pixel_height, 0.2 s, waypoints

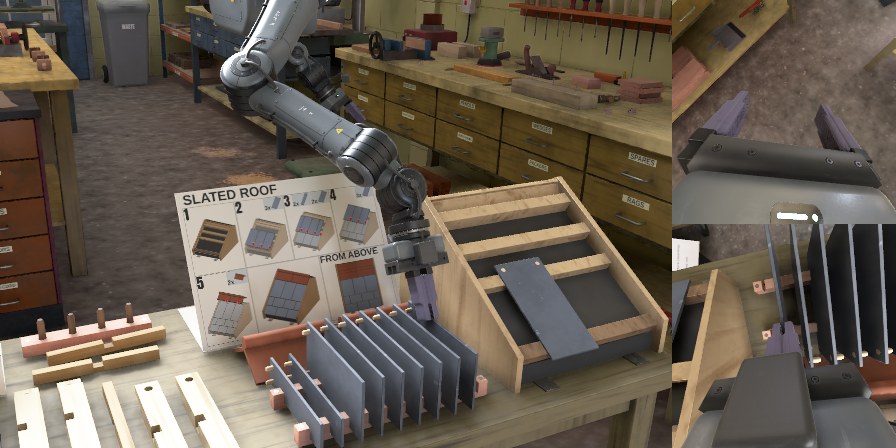R 156 562 1108, 21 88 -43, -90 0 -43, 4. L 63 531 2349, 66 74 -12, -44 25 -86, 94. Base. Camera 671, 0 35 94, 100 -1 0

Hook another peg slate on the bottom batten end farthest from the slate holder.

R428287154502501499496 B500500500
